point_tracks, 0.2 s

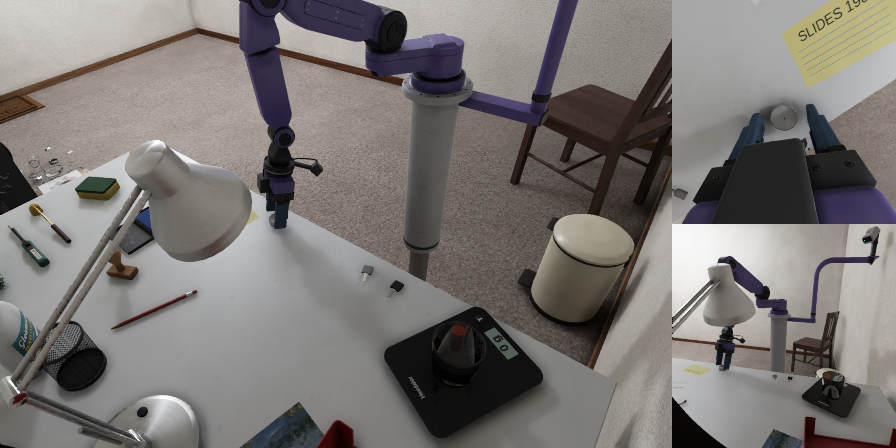R -147 -23 1010, -14 79 60, -38 -60 70, 62. Camera 674, -6 -74 -67
0: (277.7, 171.6, 0.938)
1: (280.0, 223.8, 0.982)
2: (270.6, 204.2, 1.039)

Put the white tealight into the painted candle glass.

0: (277.9, 172.0, 0.939)
1: (280.1, 224.1, 0.982)
2: (270.7, 204.5, 1.040)
